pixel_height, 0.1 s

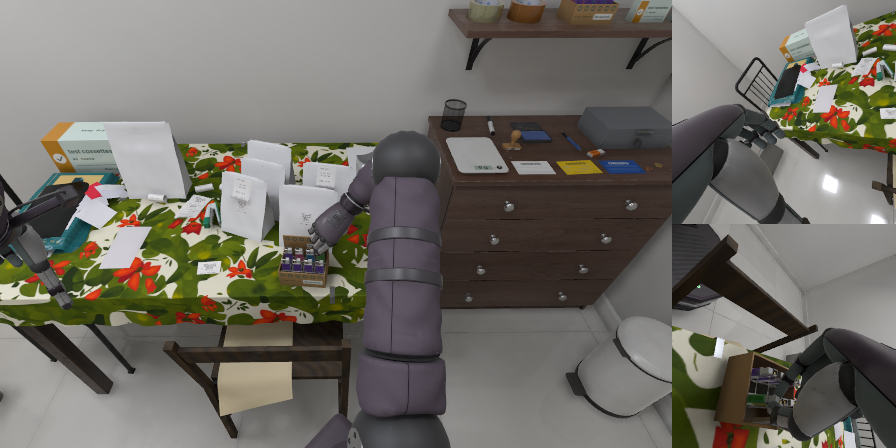R -38 740 666, -38 89 25, -55 0 -84, 0, tips 15 32 139, 15 53 140, 7 35 73, -9 33 64, -22 33 58. L -437 447 344, 0 100 0, 72 0 -70, 114, tips 15 24 137, 21 -109 141, 4 -109 141, -13 -110 136, -28 -111 118. Camera 837, 0 70 72, 100 0 0

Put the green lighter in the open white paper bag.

R321238134500500500500t501509497i501491496m500500496r500501497l500501497 L049275390500500500500
